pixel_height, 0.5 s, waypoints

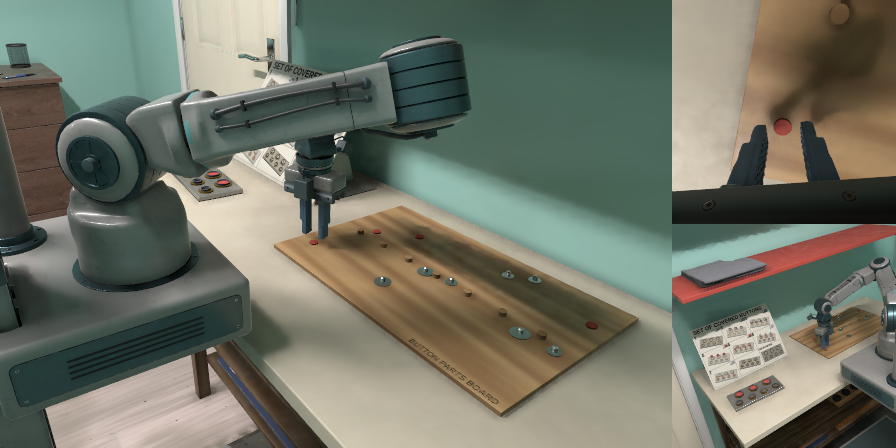R -33 446 923, 0 100 0, 83 0 -56, 28. Base. Camera 484, 1 43 90, 100 -2 0

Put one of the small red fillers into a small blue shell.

R312236022500499500499 B500500500
